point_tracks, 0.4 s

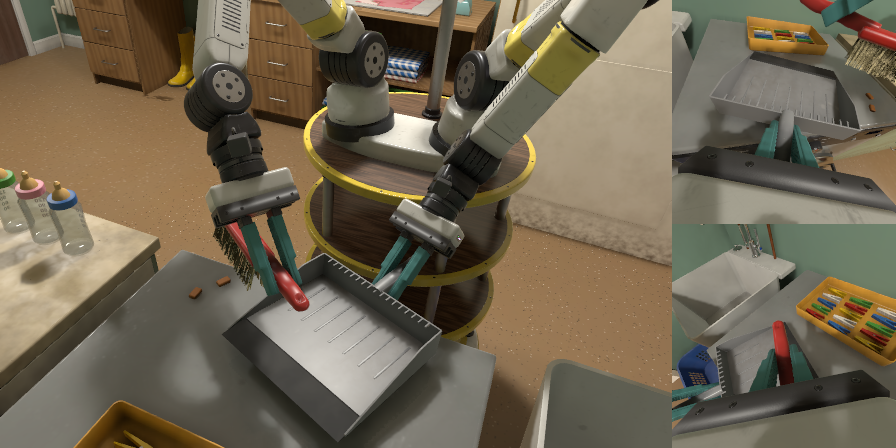R -71 77 663, 34 94 -5, -86 28 -43, 22. L 83 105 821, -56 83 -8, -72 -44 54, 22. Camera 1475, 4 -80 -60
0: (251.4, 195.9, 0.669)
1: (295.3, 275.7, 0.672)
2: (266.8, 286.3, 0.654)
10: (425.8, 226.7, 0.830)
11: (376.2, 280.9, 0.832)
12: (396.0, 293.8, 0.810)

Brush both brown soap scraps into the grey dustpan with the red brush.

0: (199.6, 191.0, 0.680)
1: (216.6, 278.2, 0.668)
2: (201.2, 280.2, 0.664)
10: (445.5, 227.8, 0.829)
11: (390.4, 274.8, 0.843)
12: (397.1, 282.2, 0.829)
